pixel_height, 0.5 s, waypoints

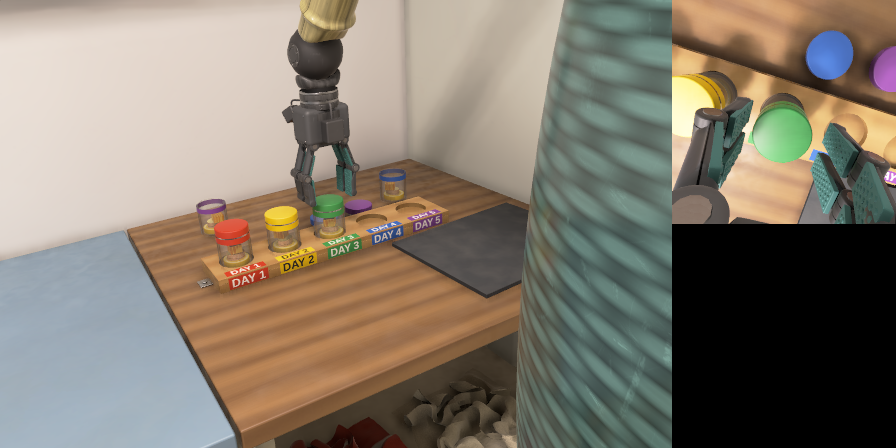R -42 342 943, -1 100 0, 87 0 49, 66. Base. Camera 447, -3 40 92, 100 8 0

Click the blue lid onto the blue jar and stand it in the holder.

R320174106500500500510 B500500500
